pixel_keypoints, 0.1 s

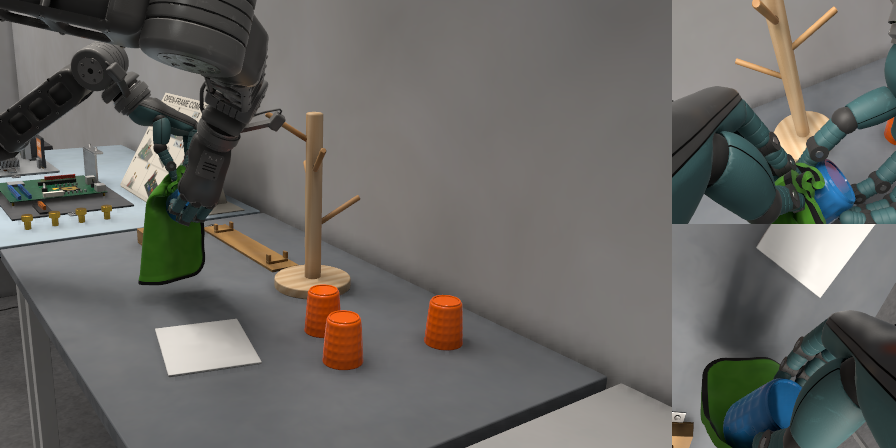R -237 -42 1158, -47 25 85, -13 93 -34, 42, tips 18 17 124, 22 73 126, 3 73 126, -12 63 121. L -256 -83 1181, 16 99 -2, -86 13 -50, 2, tips 16 -33 125, 22 -51 126, 4 -49 126, -12 -47 122. Base. Camera 1262, 2 -96 -27

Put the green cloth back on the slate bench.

R381425496358438493356478499t499528493i499482496m501490497r500499500 L337322501344427502353425500t505454475i495528484m501515491r500500500 B500500500
